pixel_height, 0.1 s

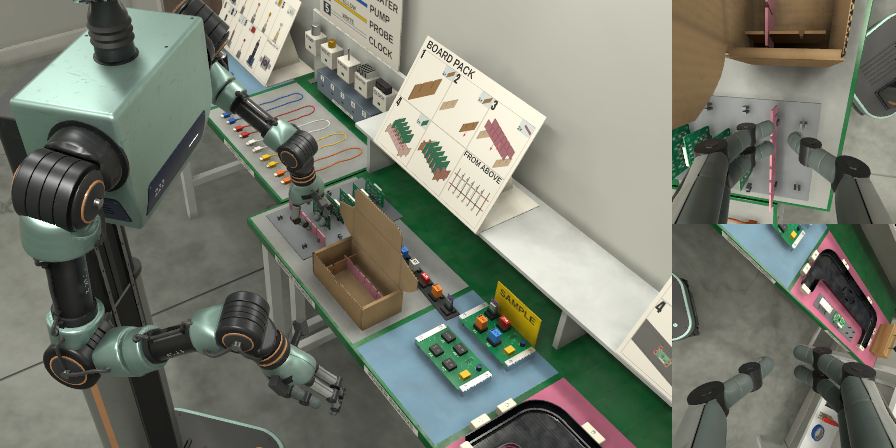R -24 1050 734, 49 87 2, 83 -46 -31, 20, tips 0 -19 145, 12 18 146, -12 18 146. L -61 1252 1406, 12 99 7, -84 14 -52, 13, tips 0 12 146, 12 -18 147, -12 -18 146. Base. Camera 1341, 0 67 75, 100 0 0

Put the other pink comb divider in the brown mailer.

R322401291500500500501t500500500i500500500m500500500 L306212082497500505499t500500500m500500500 B500500500
